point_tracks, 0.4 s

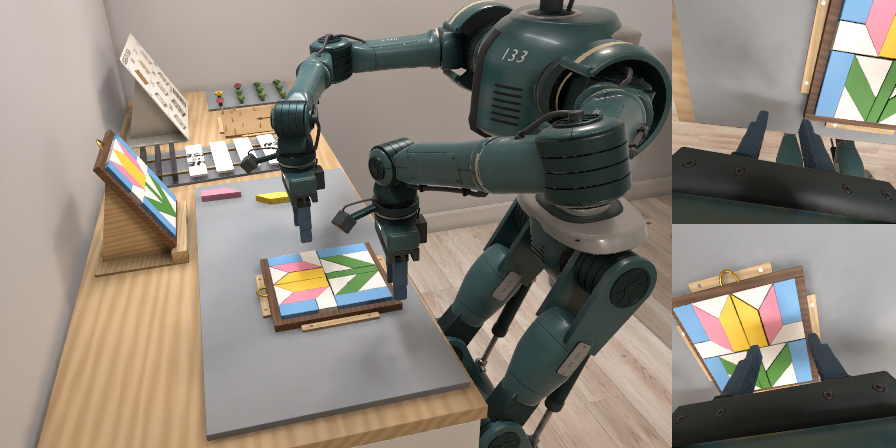R -61 6 1145, 6 88 47, -22 -44 87, 58. L 96 95 985, 6 88 48, -13 -47 88, 39. Base. Camera 645, -6 -88 -47
0: (296.3, 166.2, 1.089)
1: (305.6, 236.0, 1.111)
2: (298.1, 217.1, 1.179)
10: (394.7, 215.9, 0.928)
11: (391.7, 272.5, 1.011)
12: (399.6, 293.0, 0.959)
base: (0.000, 0.000, 0.000)

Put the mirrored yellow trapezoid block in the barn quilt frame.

0: (300.6, 126.4, 1.152)
1: (312.6, 198.8, 1.153)
2: (299.3, 172.5, 1.265)
10: (394.7, 215.7, 0.928)
11: (391.7, 272.3, 1.011)
12: (399.6, 292.8, 0.959)
